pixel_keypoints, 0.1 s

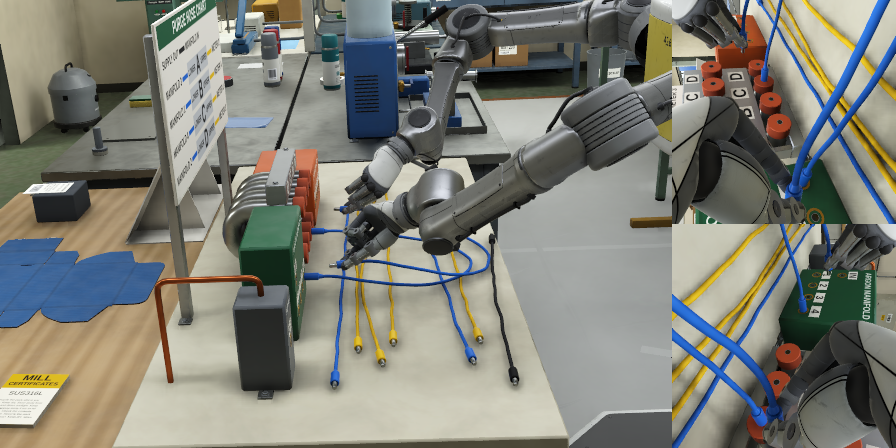R 28 -37 1792, -72 55 43, -21 41 -89, 1, tips 16 38 135, 17 62 135, 7 49 68, -11 47 60. L 21 66 1530, -73 67 11, 16 33 -93, 2, tips 16 -36 135, 18 -59 136, 7 -49 68, -11 -46 60. Base. Camera 724, -5 -93 -37

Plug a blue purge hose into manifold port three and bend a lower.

R548437476506486472505490475t504532486i506470485m500500500r500500500 L552491496504557501503552498t504467486i505531484m500500500r500501501 B500500500
